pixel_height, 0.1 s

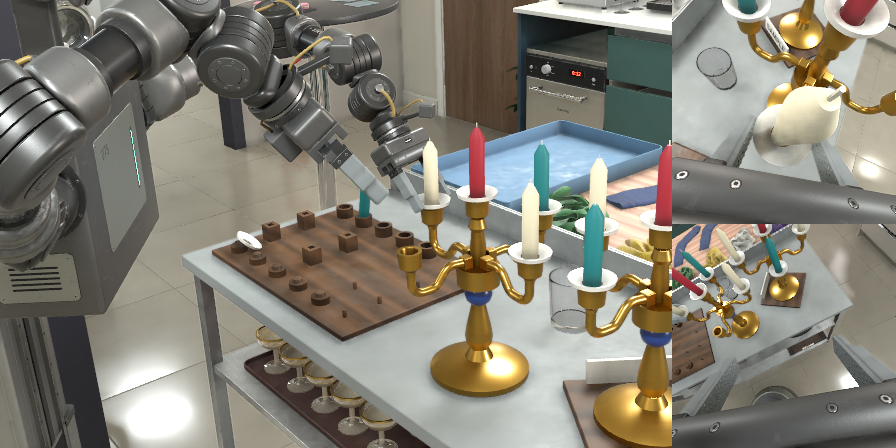R -3 364 1024, 56 78 28, 35 8 -93, 110. L 125 602 1529, 44 80 -40, -68 1 -73, 65. Camera 889, -3 39 92, 100 7 0

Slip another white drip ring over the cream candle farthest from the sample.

R355171525 L429198284500500500498
